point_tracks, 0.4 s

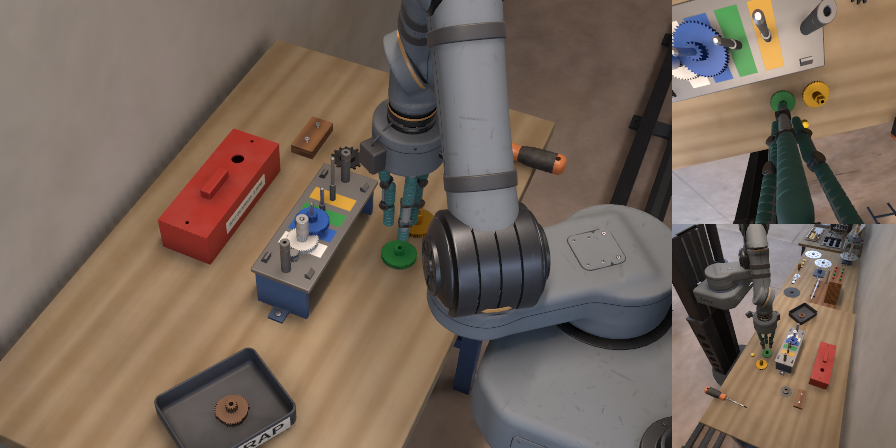R 95 -3 1325, -1 67 74, -8 -74 67, 24. Base. Camera 1059, 0 -67 -74
0: (406.3, 160.7, 1.236)
1: (402.5, 231.8, 1.310)
2: (398.7, 209.6, 1.339)
base: (0.000, 0.000, 0.000)

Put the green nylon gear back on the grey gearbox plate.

0: (404.6, 166.8, 1.244)
1: (401.4, 237.0, 1.318)
2: (397.6, 214.6, 1.347)
